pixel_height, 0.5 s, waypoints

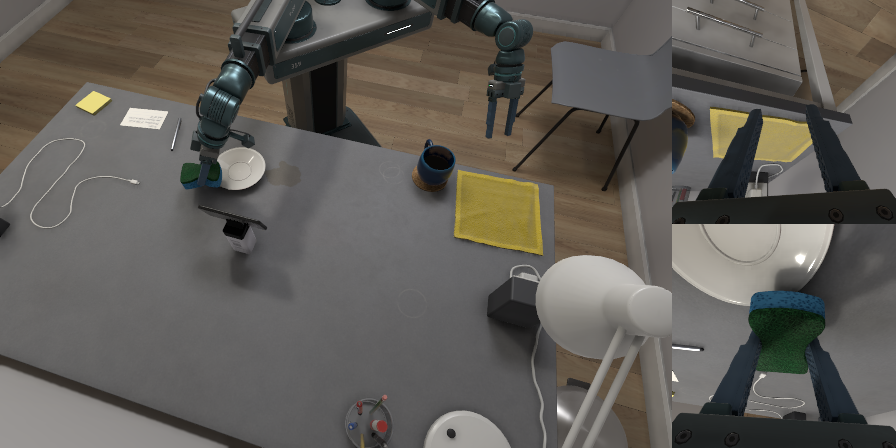R -343 731 556, -44 90 -3, 8 0 -100, 43. L 453 723 693, 9 86 -49, 98 0 18, 45. Camera 796, 0 87 49, 100 0 0

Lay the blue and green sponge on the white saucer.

R212167065500508500498 L498131073500500500500
